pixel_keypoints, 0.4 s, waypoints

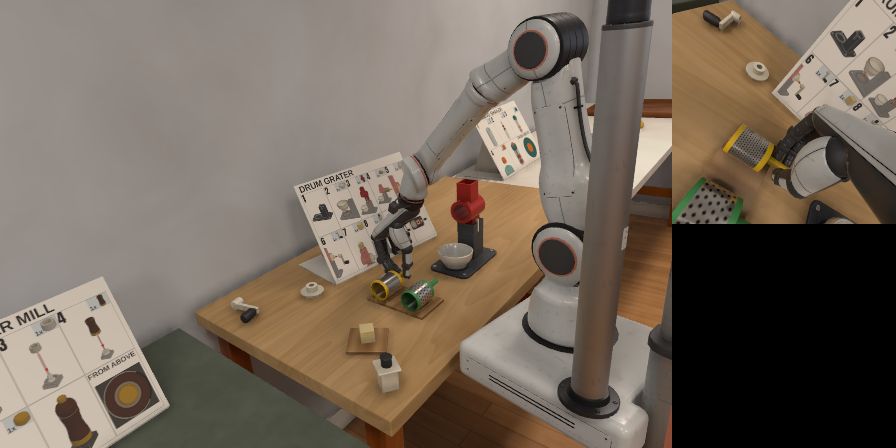R 175 128 1282, 30 94 19, -67 6 74, 8, tips 21 51 176, 34 81 177, 9 80 178, -14 57 91, -30 56 82. Base. Camera 1480, -11 -92 -37

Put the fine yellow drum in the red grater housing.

R552486491568550494562549489t504531488i497486495m499485492r500501494l500502495 B500500500
